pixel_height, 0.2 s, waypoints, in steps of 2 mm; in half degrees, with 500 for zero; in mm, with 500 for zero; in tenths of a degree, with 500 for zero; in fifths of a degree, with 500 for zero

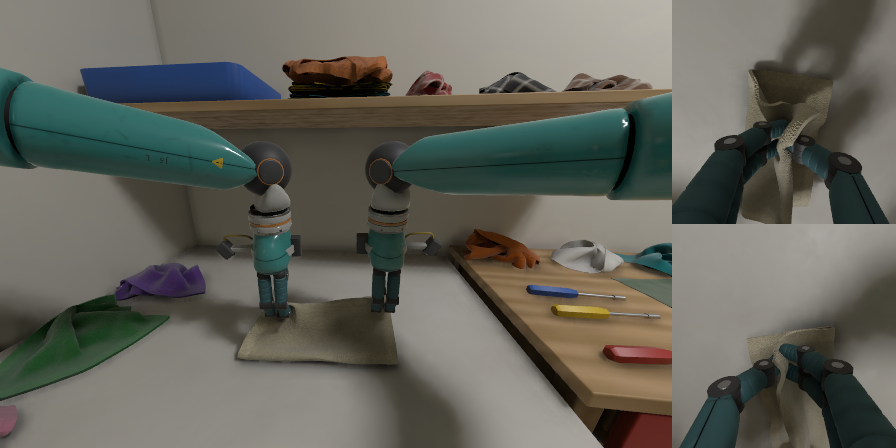R 80 252 341, 1 100 8, -7 9 -99, 0, tips 0 -6 145, 12 3 147, -12 4 147. L -97 252 330, 0 100 7, -6 -7 100, 0, tips 0 7 145, 12 -3 146, -12 -6 147. Base. Head 3 17. Camera 1084, 0 30 96, 100 0 0

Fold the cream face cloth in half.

R379302411498499500500t500532477i500472483m500473483 L281306411498502500501t500467477i500526484m500527484 B500500500 E501500
